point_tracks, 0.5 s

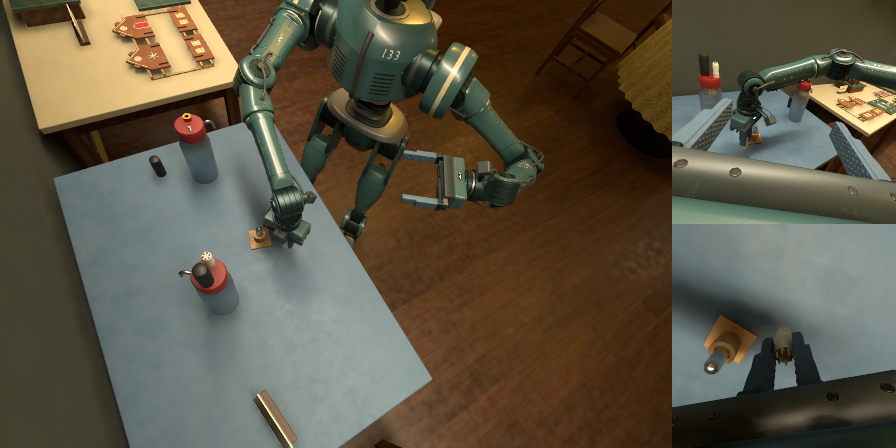R -137 47 910, -15 46 88, 89 45 -8, 19. L 157 -104 726, -99 -14 1, 13 -86 49, 110. Base. Camera 1768, 15 -45 -88
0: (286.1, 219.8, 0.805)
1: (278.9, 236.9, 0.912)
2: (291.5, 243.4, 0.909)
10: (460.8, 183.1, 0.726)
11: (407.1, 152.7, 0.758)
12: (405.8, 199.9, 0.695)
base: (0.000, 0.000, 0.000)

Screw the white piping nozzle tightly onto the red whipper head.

0: (286.3, 220.1, 0.805)
1: (280.2, 237.7, 0.912)
2: (290.5, 243.1, 0.909)
10: (461.0, 183.5, 0.726)
11: (407.3, 153.1, 0.758)
12: (405.9, 200.4, 0.695)
base: (-0.012, -0.014, 0.001)
